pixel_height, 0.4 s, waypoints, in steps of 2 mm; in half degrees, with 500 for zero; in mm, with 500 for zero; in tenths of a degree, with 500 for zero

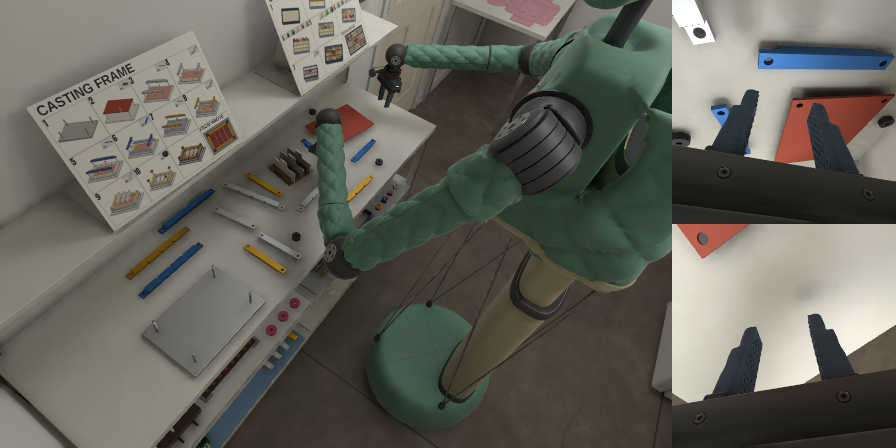R 334 1136 1593, -5 100 -3, -45 1 89, 42. L 108 1127 1267, 11 90 43, -63 -27 72, 45. Base. Camera 2027, 9 78 62, 99 -12 0

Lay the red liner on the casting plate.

R366104436501468501500 L317136437462490499496 B500500500
